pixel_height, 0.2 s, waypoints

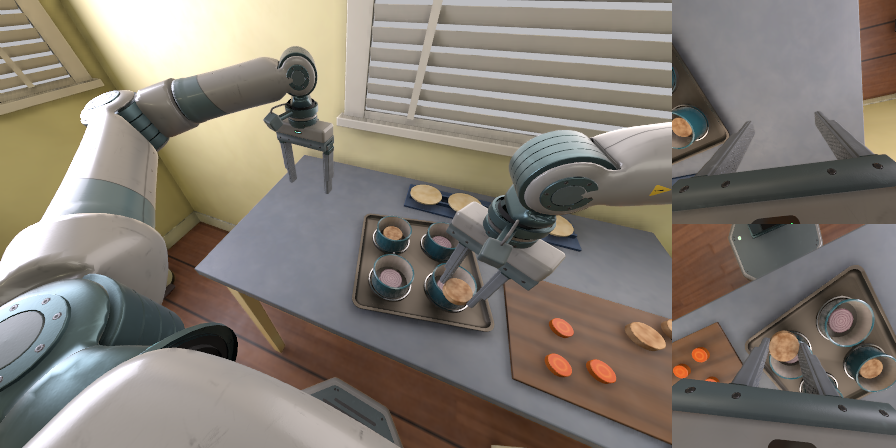R 238 398 202, 1 100 -1, -58 1 82, 49. L -72 375 504, 0 100 0, -89 0 45, 103. Base. Camera 502, 0 73 68, 100 0 0

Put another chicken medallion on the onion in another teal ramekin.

R422271099501500501499 L309181127500500500500 B500500500
